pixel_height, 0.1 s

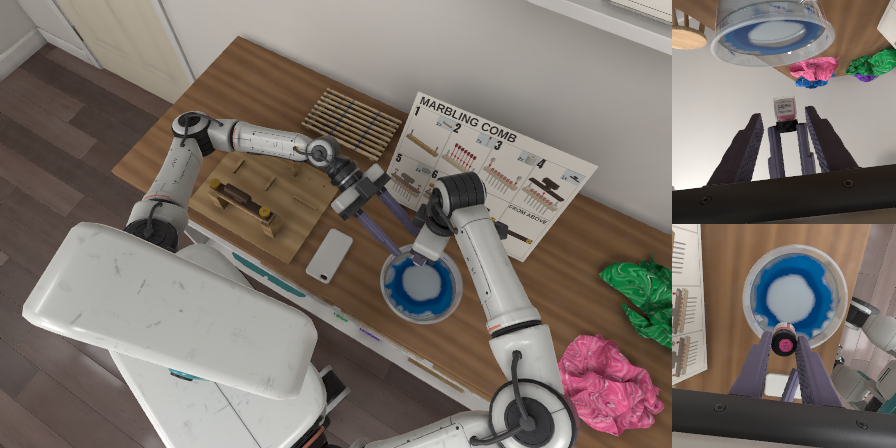R 183 781 270, 0 100 0, -52 0 -86, 30. L 149 800 301, 67 32 -66, 70 1 72, 52. Base. Camera 993, 0 92 39, 100 0 0

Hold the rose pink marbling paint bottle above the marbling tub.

R422251212500500500493 L404240194501500499500 B500500500
